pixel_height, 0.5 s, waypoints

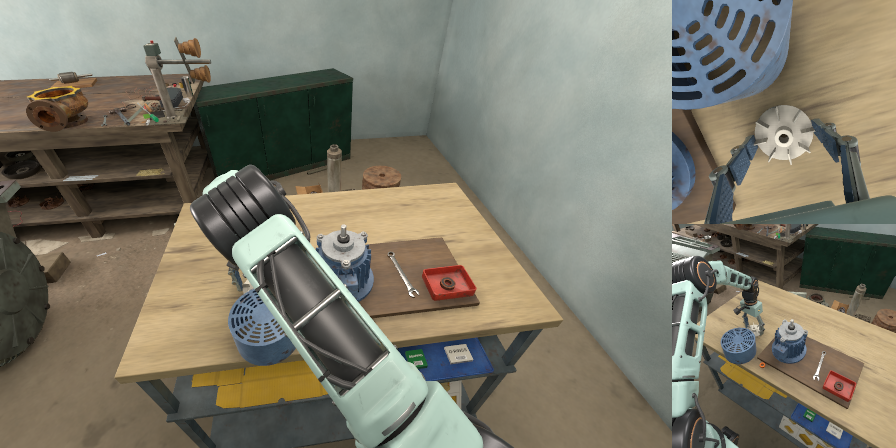R -218 692 557, 1 100 0, -99 1 -11, 93. Base. Head -7 40. Camera 710, 0 65 76, 100 0 0

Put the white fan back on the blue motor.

R258282017500500500490 B500500500 E500500
